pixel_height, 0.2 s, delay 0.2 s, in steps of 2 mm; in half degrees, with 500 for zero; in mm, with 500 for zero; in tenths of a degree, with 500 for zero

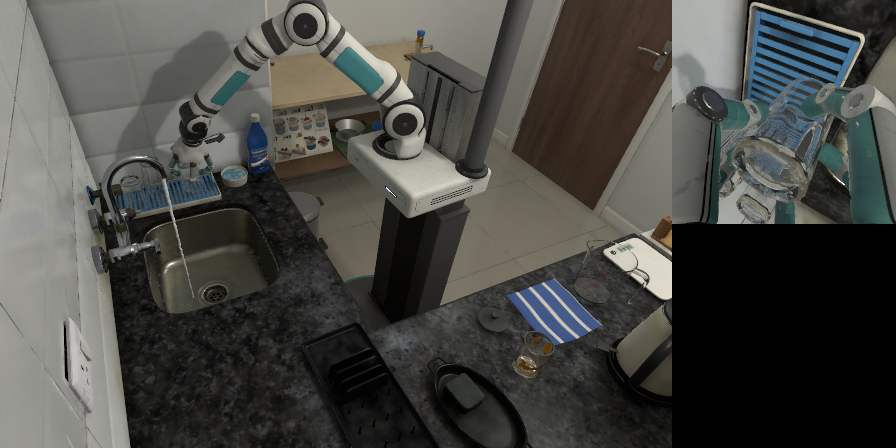R -435 834 1200, -29 91 30, -28 22 -93, 56, tips 0 -34 144, 37 -13 145, 22 33 145, -19 29 145, -35 -11 144. Base. Camera 1804, 3 66 75, 100 -5 0

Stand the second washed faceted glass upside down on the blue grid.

R182166486495512511485t500523489i471526481m490463481r513467480l524507490
